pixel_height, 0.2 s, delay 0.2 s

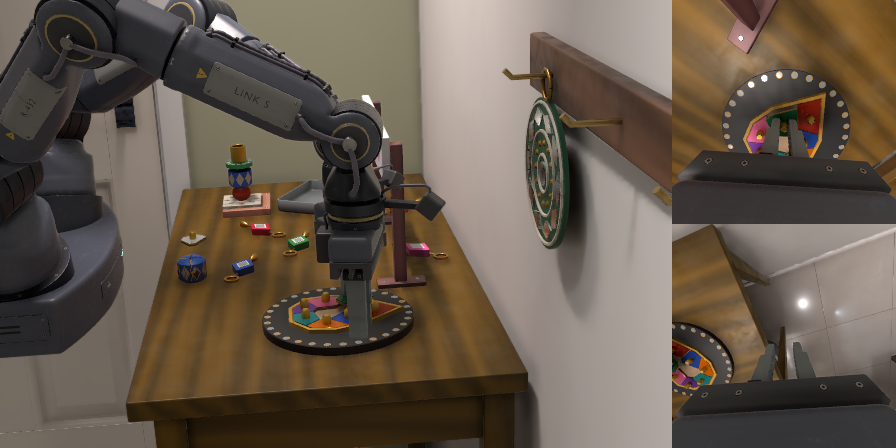R 3 492 1134, 0 100 0, -16 0 -99, 25. L -6 560 1410, 0 100 0, 58 0 -82, 11. Base. Camera 603, -2 31 95, 100 5 0

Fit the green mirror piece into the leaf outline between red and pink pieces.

R360320111500500500500 L352287042500500500497 B500500500
